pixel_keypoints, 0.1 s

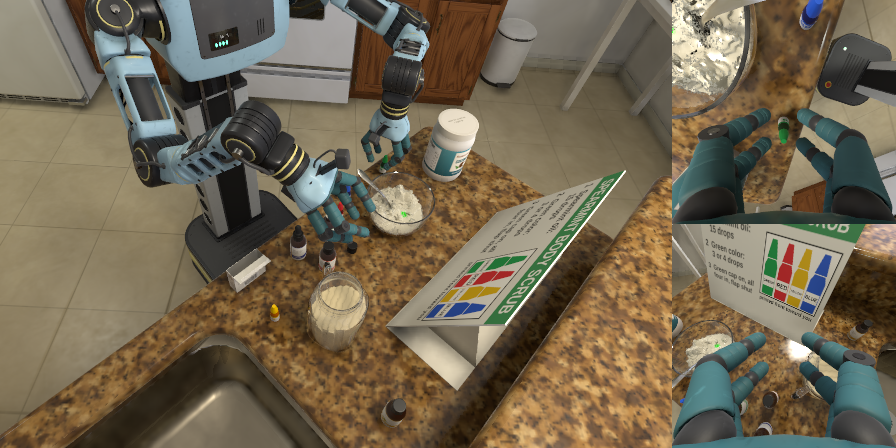R 35 -4 690, 70 56 45, -24 77 -60, 36, tips 19 -26 131, 19 26 131, -19 26 131, -19 -26 131. L 112 -161 1006, -8 60 80, -84 -47 27, 26, tips 19 21 131, 19 -21 131, -19 -22 131, -19 22 131. Base. Camera 1681, 7 -60 -80

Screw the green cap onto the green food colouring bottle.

R467428500523474502516517498t500500500i500500500m500500500r500500500 L554345511538398509552409511t500500500i500501500m500500500r500500500 B500500500
